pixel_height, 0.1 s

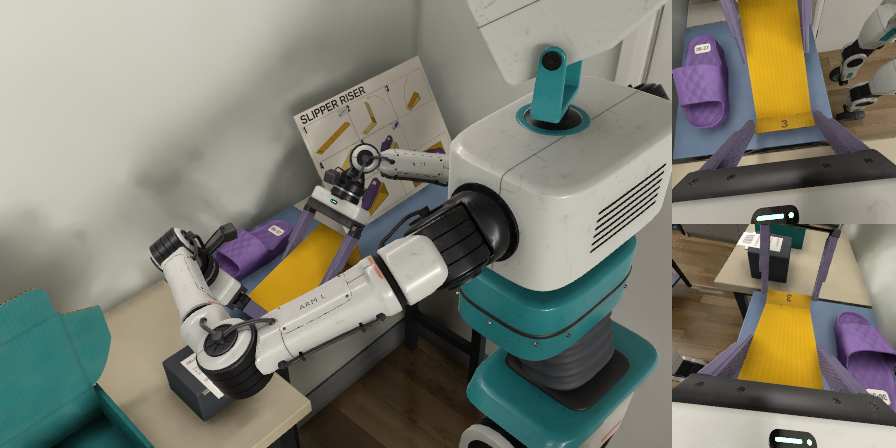R -116 913 1059, -51 71 -49, -70 0 72, 111. L -222 916 956, 35 87 35, 70 0 -72, 111. Base. Camera 964, -4 60 80, 100 6 0

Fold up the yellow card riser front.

R306269050501499499491 L253302053501500500489 B500500500
